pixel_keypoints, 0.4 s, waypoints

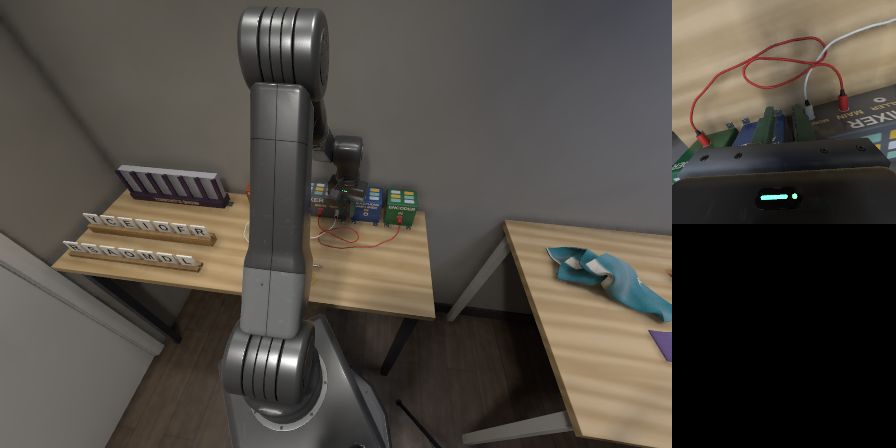R 34 -41 873, 0 66 75, -94 -26 23, 25. Camera 721, 0 -66 -75

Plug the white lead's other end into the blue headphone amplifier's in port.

R506460438509510435501497453
